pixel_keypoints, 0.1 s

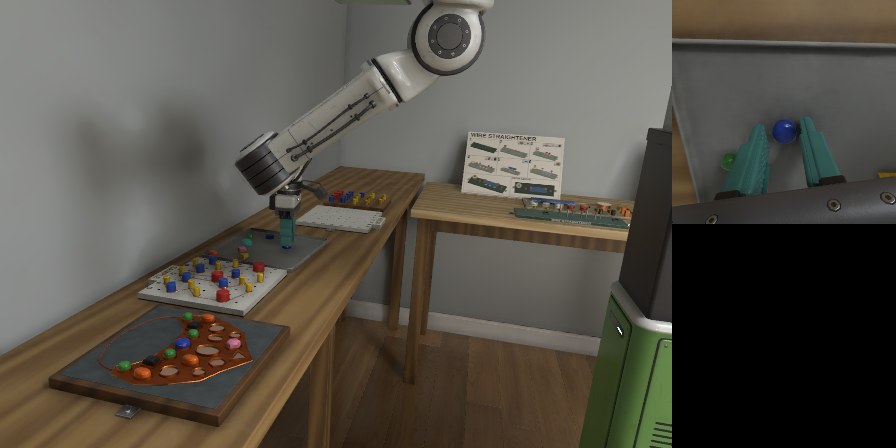R -126 39 1334, -5 96 27, -12 26 -96, 32. Base. Camera 431, 5 -96 -27

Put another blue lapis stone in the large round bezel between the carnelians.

R452457501453521501449529501 B500500500
